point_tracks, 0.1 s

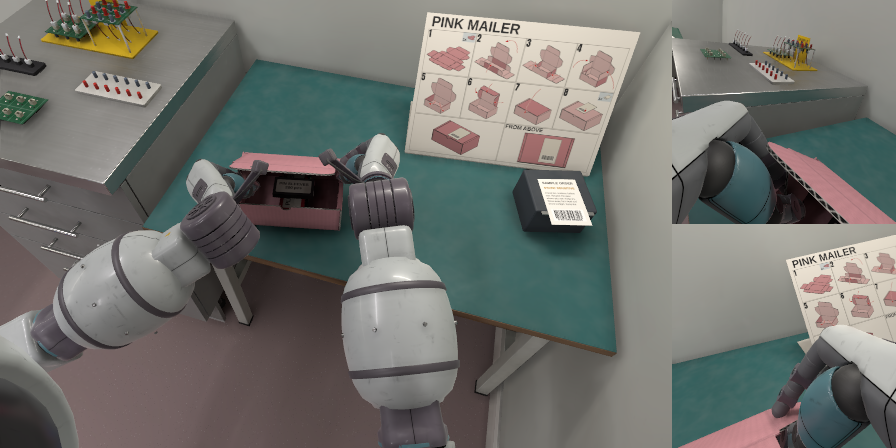R 21 -114 830, -47 0 88, 65 -67 35, 0, tips 10 41 153, 28 64 154, 9 56 79. L -182 -79 830, 31 -7 95, 85 46 -24, 2, tips 26 -38 155, 25 -66 155, 9 -56 78. Base. Camera 740, 0 -58 -82
0: (381.0, 155.6, 0.724)
1: (342.4, 167.3, 0.826)
2: (349.1, 160.9, 0.833)
3: (0.010, 0.041, 0.153)
4: (0.028, 0.064, 0.154)
5: (0.009, 0.056, 0.079)
10: (204.2, 180.7, 0.716)
11: (245.6, 184.6, 0.827)
12: (236.5, 179.7, 0.833)
13: (0.026, -0.038, 0.155)
14: (0.025, -0.066, 0.155)
15: (0.009, -0.056, 0.078)
base: (0.000, 0.000, 0.000)

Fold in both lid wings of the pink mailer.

0: (381.5, 152.2, 0.723)
1: (342.6, 166.4, 0.825)
2: (349.1, 160.0, 0.832)
3: (0.012, 0.042, 0.153)
4: (0.028, 0.066, 0.154)
10: (202.0, 179.1, 0.717)
11: (244.3, 184.3, 0.828)
12: (234.9, 179.0, 0.834)
13: (0.025, -0.038, 0.155)
14: (0.025, -0.069, 0.156)
